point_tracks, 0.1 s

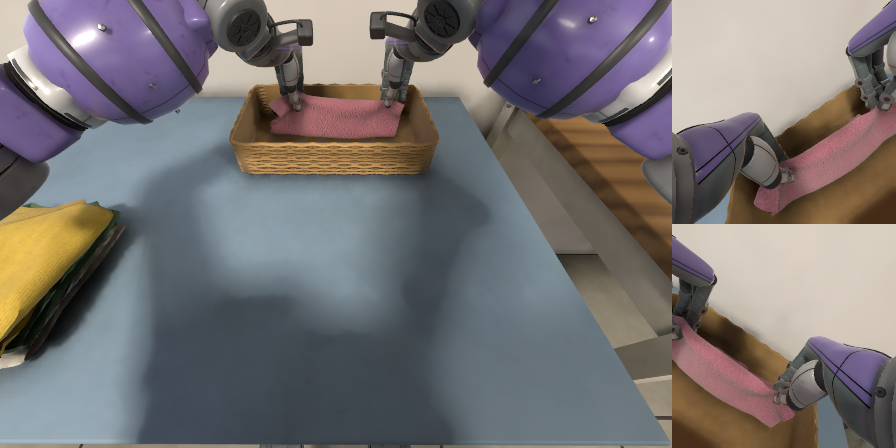R 98 -241 480, -6 46 88, -4 -89 46, 0, tips 16 37 125, 22 49 125, 2 47 124, -12 47 122. L -71 -240 488, 11 46 88, -11 89 -45, 1, tips 14 -34 125, 17 -50 125, 3 -49 126, -13 -47 121. Base. Head 0 52. Camera 324, 0 -62 -79
0: (407.1, 20.7, 0.374)
1: (388.0, 98.4, 0.475)
2: (386.5, 91.5, 0.485)
3: (0.016, 0.037, 0.125)
4: (0.022, 0.049, 0.125)
5: (0.002, 0.047, 0.124)
6: (-0.012, 0.047, 0.122)
10: (278.6, 26.3, 0.382)
11: (297.0, 101.4, 0.483)
12: (298.8, 94.2, 0.492)
13: (0.014, -0.034, 0.125)
14: (0.017, -0.050, 0.125)
15: (0.003, -0.049, 0.126)
16: (-0.013, -0.047, 0.121)
base: (0.000, 0.000, 0.000)
head: (-0.001, 0.907)

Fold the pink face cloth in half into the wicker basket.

0: (406.3, 28.7, 0.378)
1: (387.7, 105.1, 0.478)
2: (386.2, 98.3, 0.487)
3: (0.020, 0.075, 0.106)
4: (0.018, 0.027, 0.114)
5: (0.005, 0.039, 0.119)
6: (-0.012, 0.048, 0.122)
10: (279.2, 34.1, 0.386)
11: (297.2, 107.8, 0.485)
12: (299.0, 101.0, 0.495)
13: (0.017, -0.059, 0.116)
14: (0.019, -0.036, 0.120)
15: (0.004, -0.041, 0.122)
